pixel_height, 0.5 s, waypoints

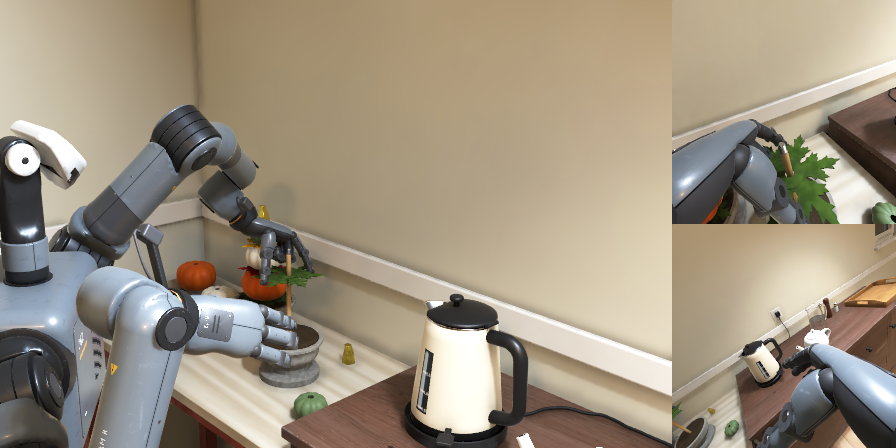R -114 430 943, 1 53 85, 99 10 -8, 96, tips 17 -13 122, 29 106 123, 6 107 125, -18 107 121. L -96 601 1593, 26 91 -33, -78 -1 -62, 66, tips 16 11 122, 28 -99 125, 6 -45 64, -14 -43 56. Base. Camera 833, 0 29 96, 100 -1 0

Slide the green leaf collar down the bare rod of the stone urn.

R241327403500499500500t500500500 L286309148500500500485t501490503i499511502m500500500r500501501 B500500499
